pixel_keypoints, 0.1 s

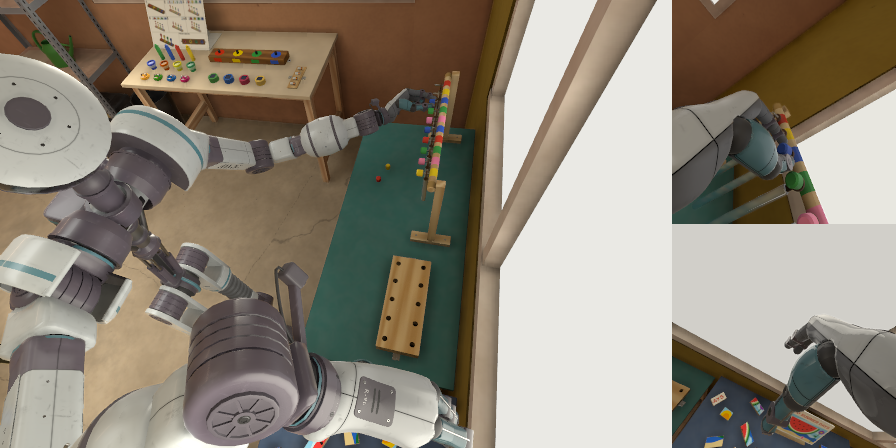R 70 231 450, 13 54 83, 96 15 -24, 119, tips 21 -14 152, 30 130 154, 6 130 155. L 354 -457 1347, 95 16 -25, -27 83 -50, 7, tips 22 -40 153, 23 -80 154, 9 -55 79. Base. Camera 1253, -13 -54 -83

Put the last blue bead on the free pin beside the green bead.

R555753500t500500500 L561314500592322498593312502t500503500i499497500m500500500 B500500500
